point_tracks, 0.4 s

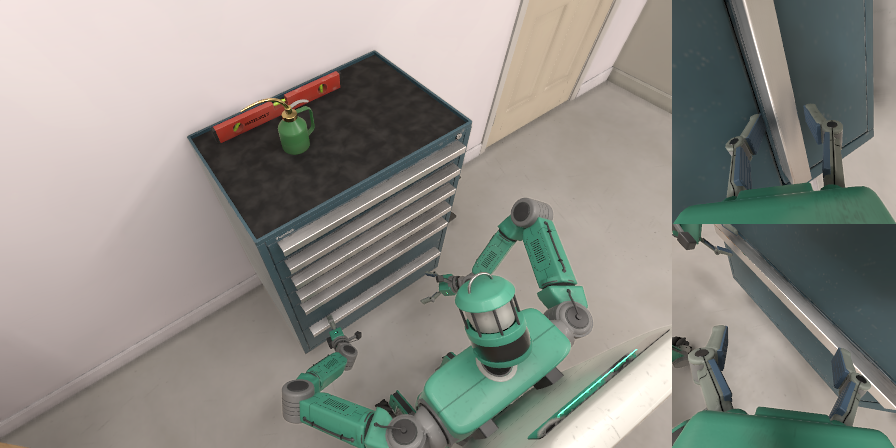R 366 264 1680, -74 20 65, 26 -80 54, 112. L -17 424 1730, -26 -38 89, 31 83 45, 50. Base. Camera 2039, -8 -58 -81
0: (449.8, 283.7, 1.602)
1: (420.9, 301.0, 1.644)
2: (425.4, 272.9, 1.715)
10: (338.6, 340.0, 1.624)
11: (333.7, 327.9, 1.746)
12: (328.5, 316.1, 1.715)
base: (0.000, 0.000, 0.000)

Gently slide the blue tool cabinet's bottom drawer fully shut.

10: (342.3, 348.9, 1.576)
11: (338.7, 339.3, 1.707)
12: (330.1, 320.4, 1.658)
